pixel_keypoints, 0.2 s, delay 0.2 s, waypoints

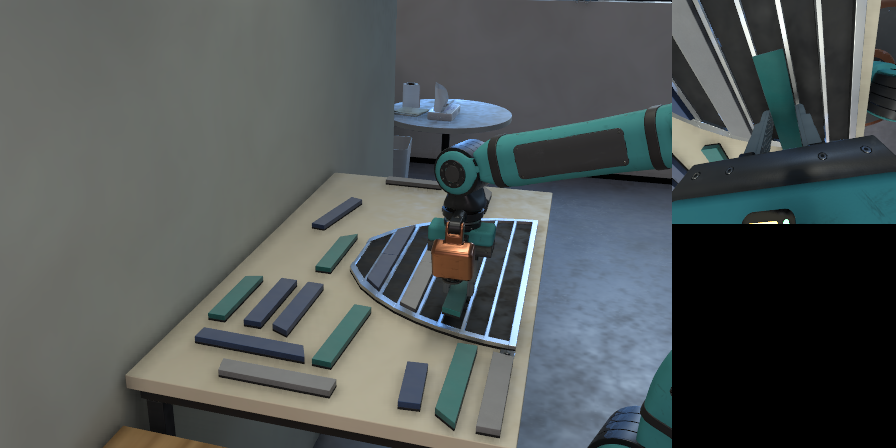R 220 113 1333, 1 93 37, 95 11 -29, 32. Camera 1449, -1 -93 -37

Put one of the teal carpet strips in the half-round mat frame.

R624509502608598501632603503
